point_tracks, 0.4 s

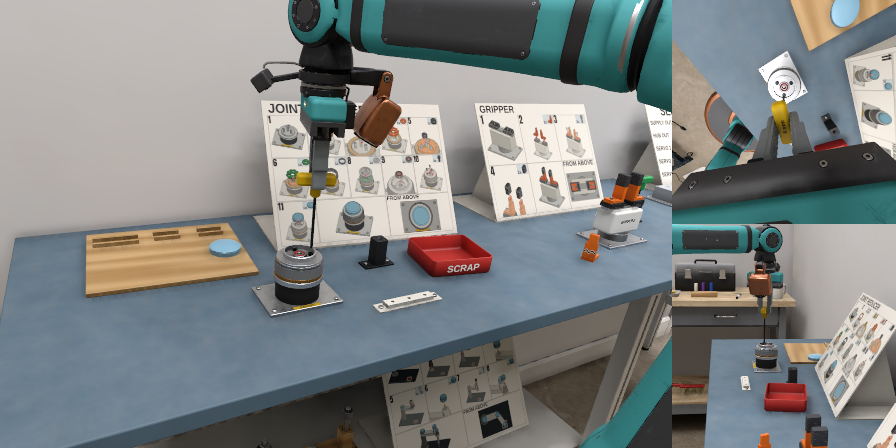R -28 -67 717, -8 93 37, -19 -38 91, 17. Camera 1258, 8 -93 -37
0: (322.0, 94.0, 0.672)
1: (318.2, 181.3, 0.700)
2: (314.3, 173.9, 0.733)

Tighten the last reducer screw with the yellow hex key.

0: (321.1, 94.9, 0.674)
1: (324.1, 179.7, 0.714)
2: (306.4, 176.2, 0.723)
